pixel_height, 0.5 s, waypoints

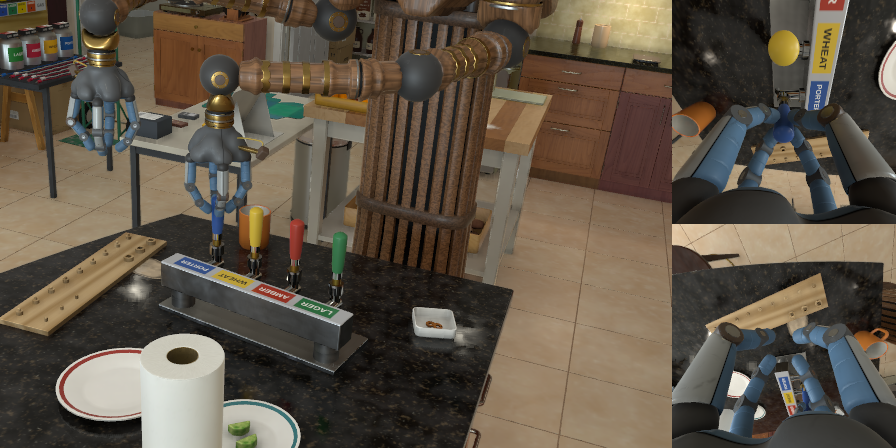R -477 558 1645, 0 100 0, 100 0 8, 42, tips 0 -31 179, 31 0 179, 1 31 178, -31 0 179. L -204 635 1517, 0 100 1, 28 1 -96, 22, tips 0 21 178, 22 0 179, 0 -21 178, -20 0 178. Base. Camera 860, 3 40 92, 100 -8 0

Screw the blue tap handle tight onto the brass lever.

R104143302t500500500i500499500m500500500r500500500 L217205225500609500485t500489494i482500490m501517491r517499490 B500500500
